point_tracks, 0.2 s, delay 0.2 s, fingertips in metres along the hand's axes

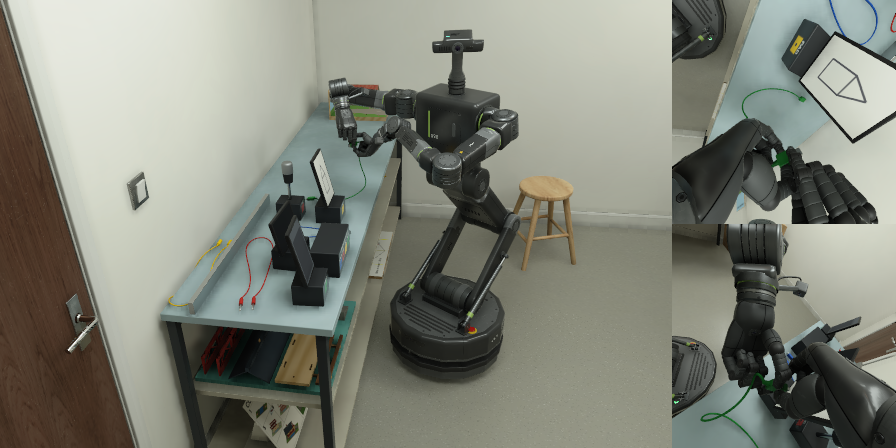R 61 -314 2272, 7 85 52, 22 50 -84, 0, tips 15 35 123, 18 55 125, 6 45 63, -10 43 56, -22 42 51. L 65 -321 2288, -84 -29 47, -4 -82 -57, 5, tips 18 -32 106, 18 -60 108, 6 -45 64, -10 -43 57, -22 -42 51. Base. Camera 1078, -5 -88 -47
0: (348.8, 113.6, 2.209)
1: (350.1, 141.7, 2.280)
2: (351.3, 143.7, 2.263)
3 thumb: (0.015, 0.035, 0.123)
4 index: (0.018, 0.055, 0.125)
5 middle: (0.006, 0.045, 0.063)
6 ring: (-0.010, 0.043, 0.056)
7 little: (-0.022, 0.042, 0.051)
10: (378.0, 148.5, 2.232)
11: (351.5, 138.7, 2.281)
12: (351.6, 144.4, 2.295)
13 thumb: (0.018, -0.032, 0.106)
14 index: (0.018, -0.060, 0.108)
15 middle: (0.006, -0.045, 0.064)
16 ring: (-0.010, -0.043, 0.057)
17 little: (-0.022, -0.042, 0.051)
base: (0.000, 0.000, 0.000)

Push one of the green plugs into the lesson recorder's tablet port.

0: (349.1, 113.6, 2.209)
1: (350.3, 141.5, 2.282)
2: (351.8, 143.9, 2.261)
3 thumb: (0.015, 0.032, 0.123)
4 index: (0.017, 0.059, 0.125)
7 little: (-0.021, 0.042, 0.051)
10: (377.8, 148.4, 2.232)
11: (351.2, 139.3, 2.282)
12: (351.3, 143.9, 2.294)
13 thumb: (0.020, -0.056, 0.091)
14 index: (0.023, -0.036, 0.091)
15 middle: (0.006, -0.044, 0.063)
16 ring: (-0.010, -0.043, 0.056)
17 little: (-0.021, -0.042, 0.051)
